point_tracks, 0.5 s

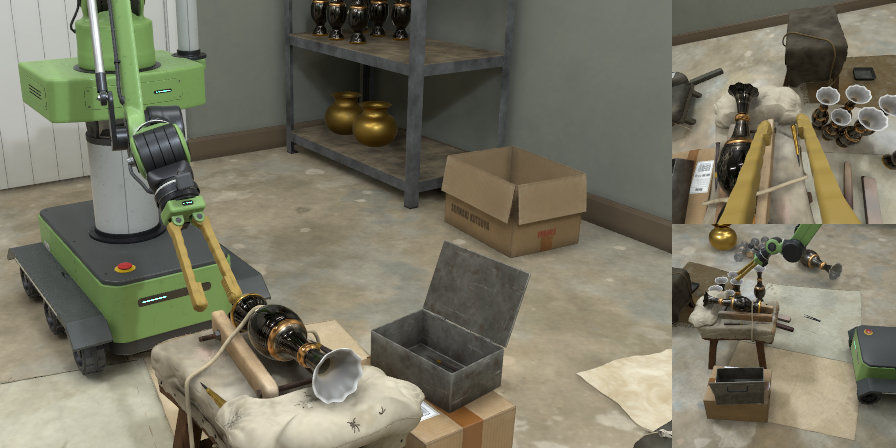R -178 107 1233, 39 87 -31, -82 17 -55, 39. Camera 1026, 1 -93 -36
0: (188.1, 224.8, 1.270)
1: (232.7, 290.6, 1.249)
2: (197.3, 299.3, 1.217)

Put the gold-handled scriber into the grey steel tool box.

0: (186.9, 272.9, 1.281)
1: (230.7, 338.9, 1.257)
2: (194.7, 349.1, 1.228)
